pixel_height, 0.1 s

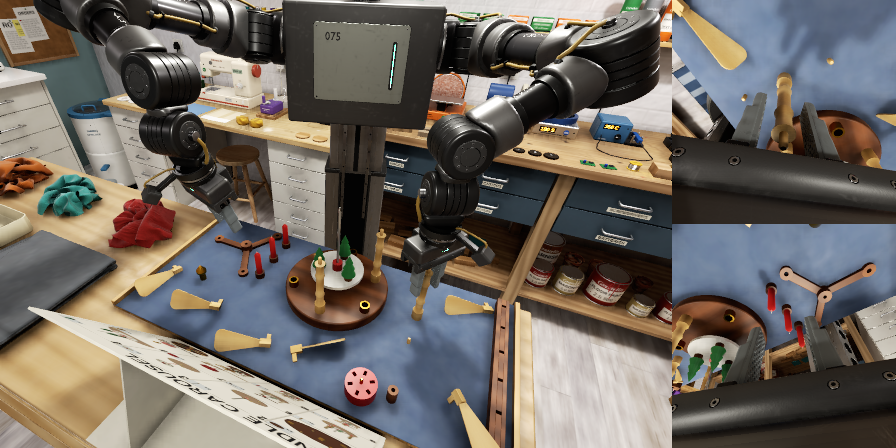R -208 406 561, 20 96 22, -74 0 67, 44. L 188 483 465, 1 100 0, -87 1 -49, 37. Camera 587, 2 59 81, 100 -3 0

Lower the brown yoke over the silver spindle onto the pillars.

R227219181 L424284105500500500472
